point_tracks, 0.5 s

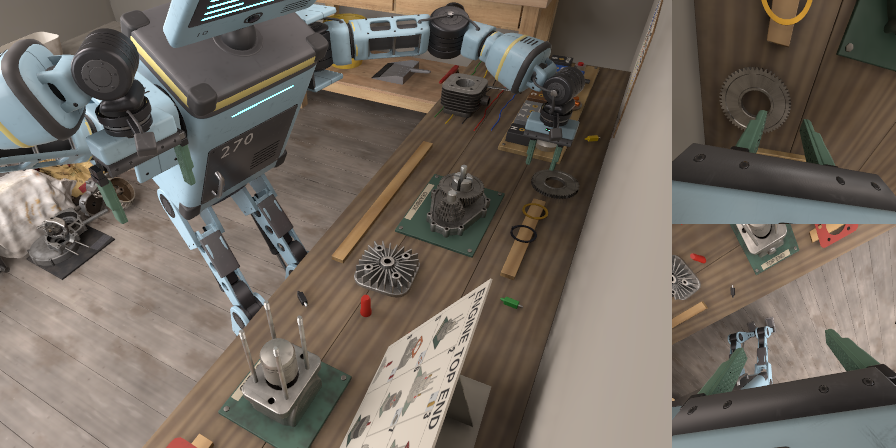R -278 -45 755, 5 75 66, -68 51 -52, 110. L 522 -158 1250, 4 74 68, -87 -31 39, 47. Base. Camera 800, -5 -75 -67
0: (128.8, 125.0, 0.676)
1: (189.7, 174.1, 0.789)
2: (115.8, 214.9, 0.721)
10: (552.4, 119.4, 1.169)
11: (526.7, 157.3, 1.263)
12: (554.0, 164.3, 1.237)
base: (0.000, 0.000, 0.000)

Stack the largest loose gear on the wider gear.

0: (128.6, 125.1, 0.676)
1: (189.6, 174.1, 0.789)
2: (115.7, 214.9, 0.721)
10: (551.3, 125.7, 1.180)
11: (526.2, 163.0, 1.274)
12: (553.3, 169.9, 1.247)
